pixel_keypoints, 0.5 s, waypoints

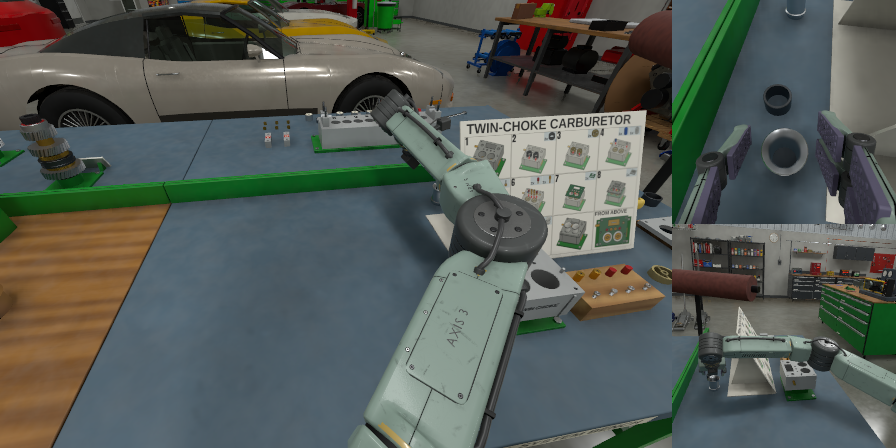R 281 -128 758, 67 42 62, 30 60 -74, 58. Base. Head -15 39. Camera 1327, 0 -77 -63

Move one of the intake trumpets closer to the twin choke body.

R583401523596428520613449521 B500500500
